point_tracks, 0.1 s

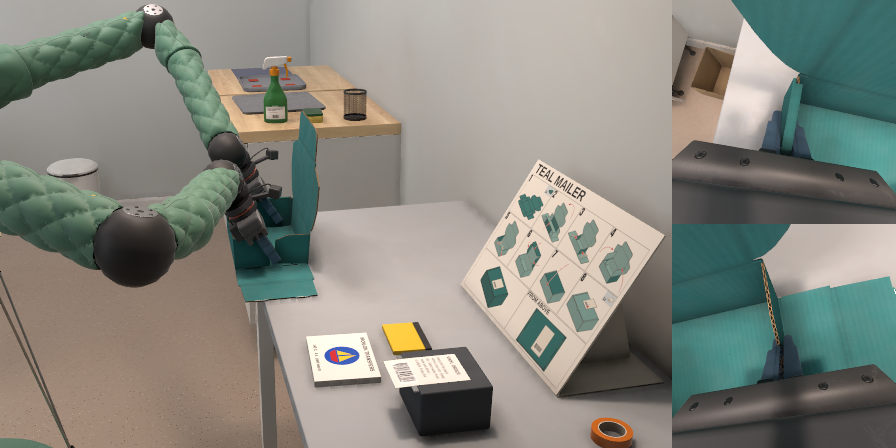R -135 71 1699, 49 77 40, 21 35 -91, 3. L -148 -18 1929, 53 75 40, 19 35 -92, 10. Base. Camera 700, 0 -93 -36
0: (243.7, 212.9, 1.651)
1: (272.4, 253.7, 1.710)
2: (273.8, 257.7, 1.689)
10: (247.5, 178.8, 1.882)
11: (276.2, 218.0, 1.916)
12: (274.7, 213.9, 1.943)
base: (0.000, 0.000, 0.000)

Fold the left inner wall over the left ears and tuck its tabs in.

0: (243.9, 213.1, 1.651)
1: (272.0, 252.2, 1.719)
2: (274.6, 259.5, 1.681)
10: (247.7, 182.4, 1.883)
11: (276.9, 220.4, 1.921)
12: (275.9, 217.6, 1.940)
